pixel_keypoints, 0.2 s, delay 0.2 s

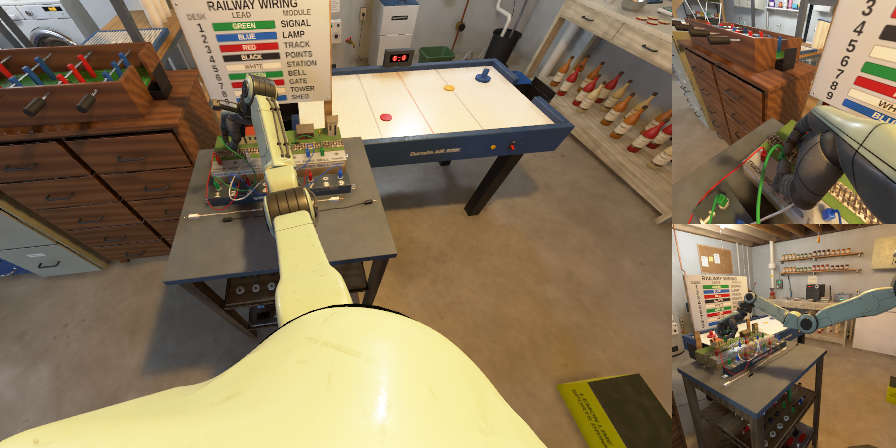R -354 -255 832, -37 72 59, -48 -69 53, 0, tips 22 43 128, 25 68 131, 8 54 76, -14 51 67. Base. Camera 668, 0 -58 -81

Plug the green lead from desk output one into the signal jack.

R407348569397398549395393547t503518490i503481487m500500500r500500500 B500500500
